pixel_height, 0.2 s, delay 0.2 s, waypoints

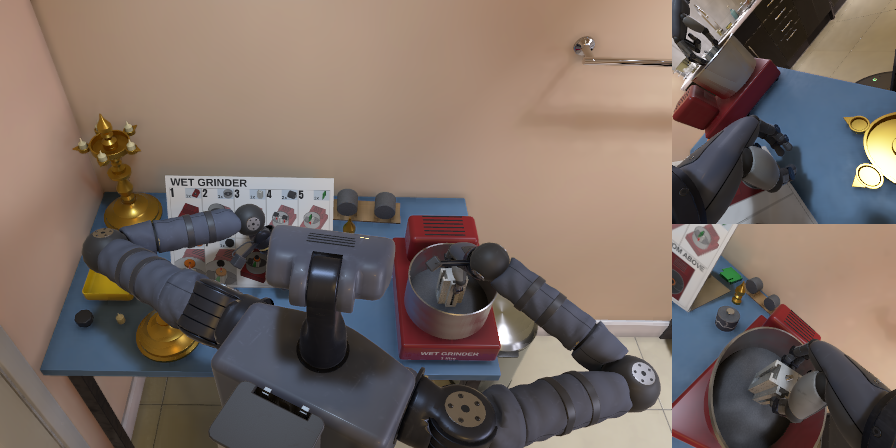R 296 1068 795, 0 100 0, -5 0 100, 40, tips 14 19 124, 23 74 125, 6 74 125, -10 43 56, -22 42 51. L -78 1198 856, 0 100 0, -94 0 34, 20, tips 15 -30 124, 24 -65 125, 6 -65 125, -10 -41 66, -22 -39 59. Base. Camera 1254, 2 75 67, 100 -3 0

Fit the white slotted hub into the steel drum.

R452280178499502500486t501521495i499489498m499489497r500499500l500500500 L290287056500499500501t500500500m500500500r500500500l500500499 B500500500
